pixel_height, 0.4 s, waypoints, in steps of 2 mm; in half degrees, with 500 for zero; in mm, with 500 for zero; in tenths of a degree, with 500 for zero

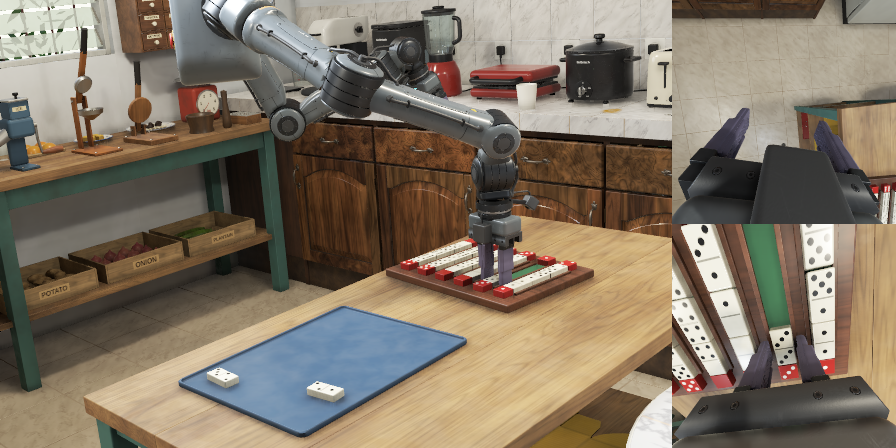R 266 577 1617, -1 100 1, 62 1 -79, 36. L 248 377 2355, 39 91 14, 49 -7 -87, 94. Base. Camera 1434, -2 27 96, 100 8 0

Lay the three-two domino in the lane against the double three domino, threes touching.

R493264440500501500508 L438117529 B500500500
